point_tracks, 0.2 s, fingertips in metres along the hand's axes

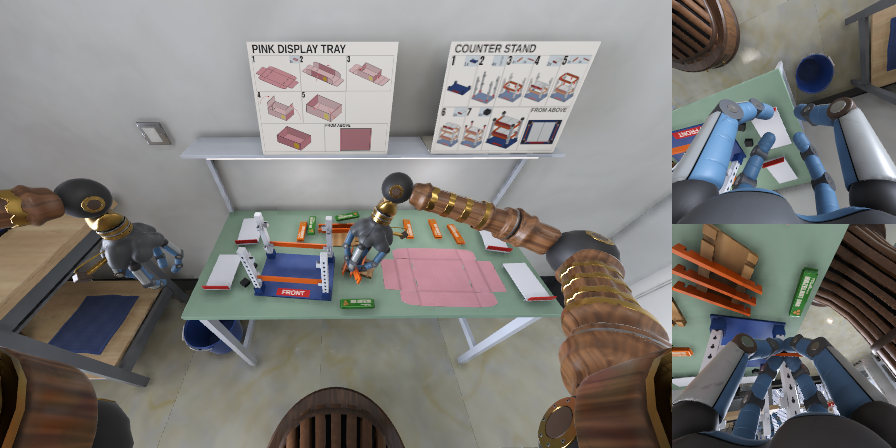R 63 133 725, -35 81 48, -47 29 -83, 7, tips 0 -12 177, 11 -1 179, -2 15 177, -14 2 178. L -518 143 665, 0 69 72, -91 30 -29, 47, tips 0 33 179, 33 0 179, 0 -33 179, -33 0 179. Base. Head 0 46. Camera 765, 0 -69 -72
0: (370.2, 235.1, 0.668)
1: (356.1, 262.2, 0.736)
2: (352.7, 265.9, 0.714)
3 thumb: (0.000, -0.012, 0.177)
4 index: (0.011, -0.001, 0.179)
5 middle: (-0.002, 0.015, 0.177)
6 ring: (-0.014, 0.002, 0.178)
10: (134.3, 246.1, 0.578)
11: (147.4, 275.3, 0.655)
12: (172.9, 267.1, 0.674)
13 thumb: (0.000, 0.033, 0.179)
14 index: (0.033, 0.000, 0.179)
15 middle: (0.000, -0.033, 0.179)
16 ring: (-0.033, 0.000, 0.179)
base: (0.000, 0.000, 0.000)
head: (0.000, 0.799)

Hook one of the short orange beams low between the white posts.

0: (383.4, 249.9, 0.672)
1: (368.7, 272.9, 0.749)
2: (365.6, 275.7, 0.735)
3 thumb: (0.000, -0.003, 0.171)
4 index: (-0.008, 0.009, 0.167)
5 middle: (0.004, 0.005, 0.172)
6 ring: (0.002, -0.009, 0.168)
10: (134.2, 246.2, 0.578)
11: (147.1, 275.4, 0.655)
12: (172.9, 267.1, 0.675)
13 thumb: (0.000, 0.034, 0.179)
14 index: (0.033, -0.001, 0.179)
16 ring: (-0.034, 0.001, 0.179)
